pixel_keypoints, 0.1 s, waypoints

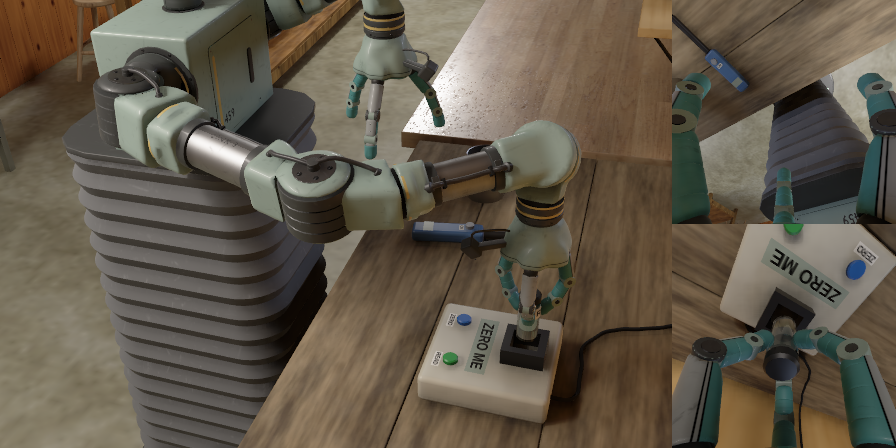R 268 115 1135, 6 84 53, 34 -52 79, 21, tips 0 -20 145, 17 9 145, -14 8 144. L 79 -151 1271, 6 84 54, -34 52 -78, 142, tips 0 82 147, 71 -41 147, -71 -41 147. Camera 850, -6 -84 -54

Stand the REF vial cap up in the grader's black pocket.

R697520503691637508693620498t501527484i471478476m522482483 L548243500534389500564321500
